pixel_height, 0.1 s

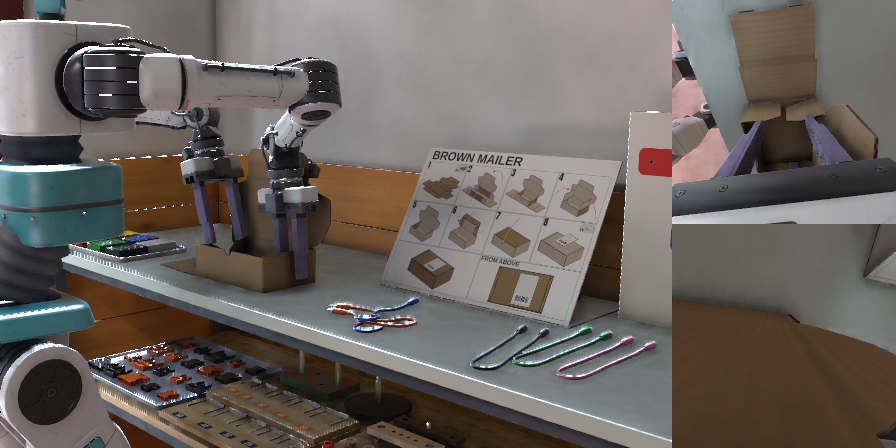R -83 363 1639, 7 99 -8, 70 -11 -71, 38. L -232 315 1772, 20 96 -19, 67 1 74, 69. Base. Camera 393, 0 16 99, 100 0 0

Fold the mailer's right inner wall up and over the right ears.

R293272026500500500493 L222241064501500501499
